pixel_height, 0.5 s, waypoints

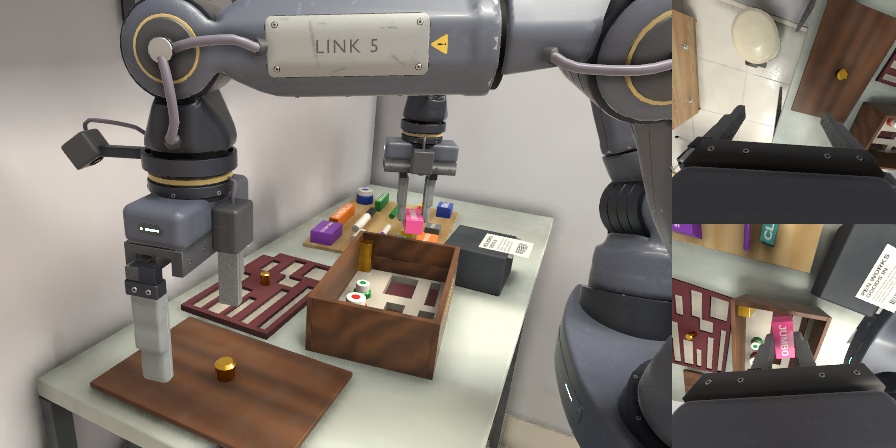R 142 273 794, 0 100 0, 100 0 -5, 27. L -105 240 379, 0 100 0, 26 0 96, 110. Base. Camera 416, 2 35 94, 100 -5 0

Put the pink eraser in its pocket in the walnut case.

R398251119500528500498 L197323176 B500500500
